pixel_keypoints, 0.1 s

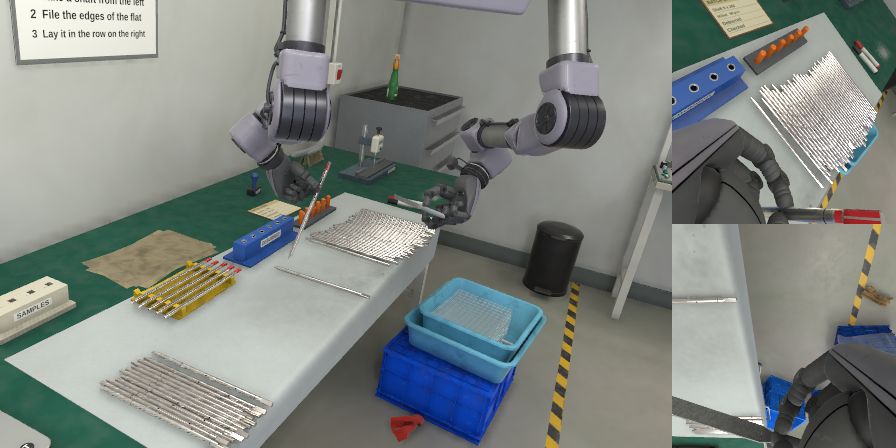R 188 -30 1190, -86 11 -50, 7 99 10, 0, tips 16 35 109, 21 53 110, 5 45 62, -12 43 56, -28 40 51. L -37 -76 1311, 87 49 7, 25 -32 -91, 0, tips 12 -39 107, 21 -53 110, 5 -45 63, -12 -43 56, -28 -40 51. Base. Camera 646, 11 -92 -38

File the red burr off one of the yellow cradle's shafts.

R627470500585469500586487500t503511495i499489493m500500500r500500501l500500500 L455416510502442505501446506t507487493i499514489m500500500r500501500l500500500 B500500500
